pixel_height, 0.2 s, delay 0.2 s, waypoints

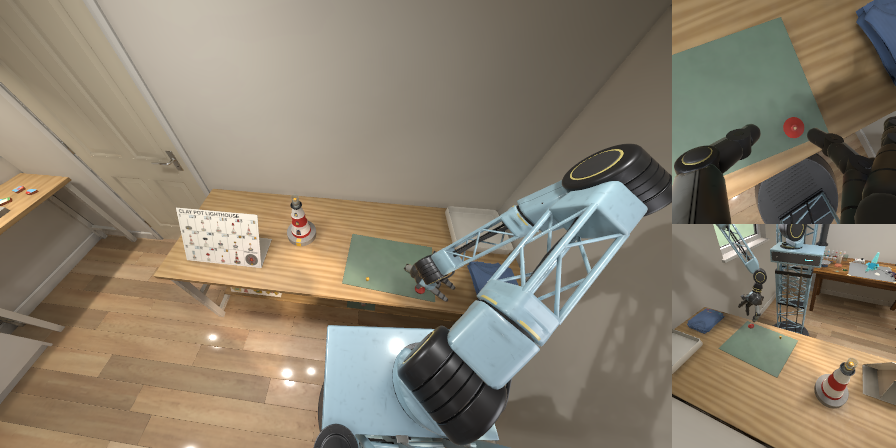R 391 953 451, 24 92 32, 81 0 -59, 63, tips 0 -44 176, 30 125 157, 0 42 178, -30 122 159. Camera 1086, 0 78 63, 100 0 0

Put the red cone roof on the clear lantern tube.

R424281108500500500501t500500500i500499501m500501500r500503497
